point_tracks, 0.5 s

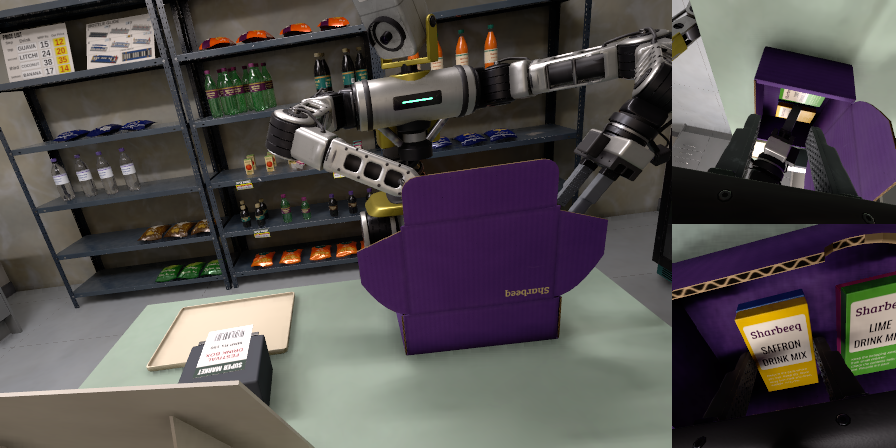R 195 150 720, 14 99 10, 99 -14 -6, 54. L 399 -36 681, -46 81 36, -6 38 -92, 44. Base. Camera 457, -15 -92 -35
0: (436.1, 240.9, 0.708)
1: (423.1, 309.1, 0.722)
2: (464.8, 304.0, 0.717)
10: (620.5, 139.4, 0.638)
11: (579.4, 208.6, 0.651)
12: (560.9, 196.0, 0.711)
base: (0.000, 0.000, 0.000)

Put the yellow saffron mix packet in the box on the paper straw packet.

0: (436.2, 241.4, 0.708)
1: (419.0, 310.0, 0.723)
2: (469.1, 304.0, 0.717)
10: (620.8, 139.4, 0.637)
11: (579.5, 208.6, 0.651)
12: (561.1, 195.9, 0.711)
